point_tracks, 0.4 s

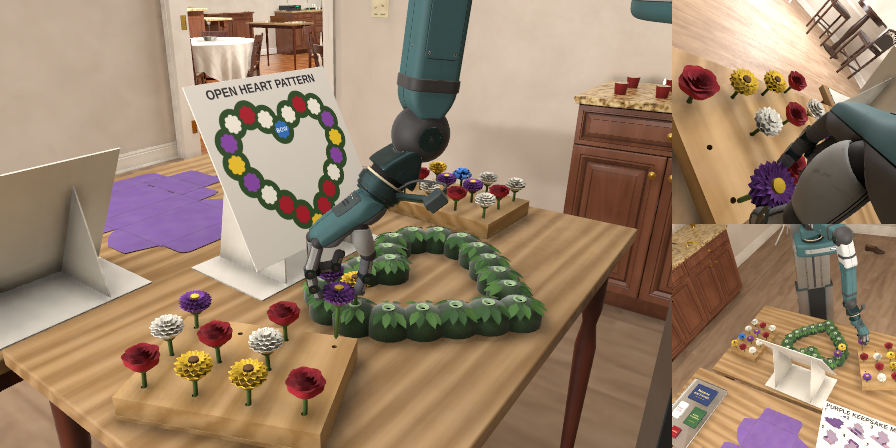R 2 89 786, 0 93 38, -97 8 -21, 27, tips 15 17 124, 15 73 125, 6 44 71. Camera 506, -1 -93 -38
0: (337.1, 205.7, 0.741)
1: (353.1, 286.0, 0.791)
2: (320.0, 289.7, 0.781)
3: (0.015, 0.017, 0.124)
4: (0.015, 0.073, 0.125)
5: (0.006, 0.044, 0.071)

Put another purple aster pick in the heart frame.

0: (372.5, 176.6, 0.787)
1: (381.4, 255.1, 0.834)
2: (360.0, 256.4, 0.830)
3: (0.016, 0.023, 0.123)
4: (0.016, 0.068, 0.124)
5: (0.006, 0.044, 0.066)
